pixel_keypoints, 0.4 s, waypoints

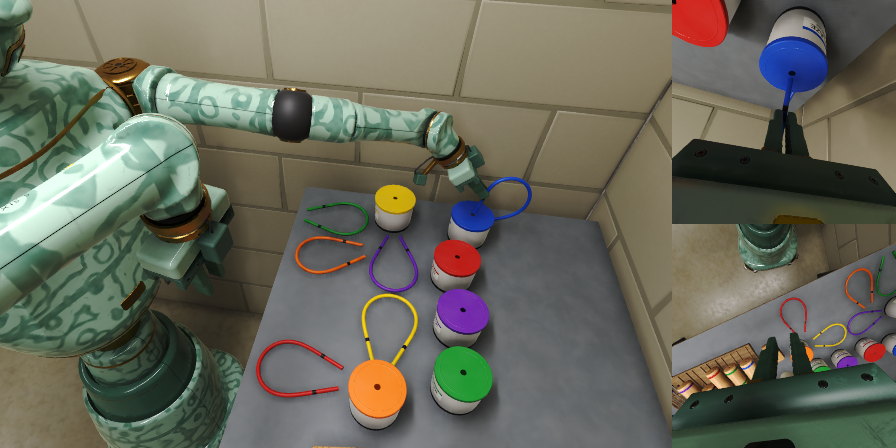R -162 69 552, 1 61 79, 34 -75 57, 18. L 330 -74 967, 66 55 52, 5 -72 70, 6. Camera 805, 0 -69 -73

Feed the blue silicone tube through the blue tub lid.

R347493500 L615406509641451505643459510
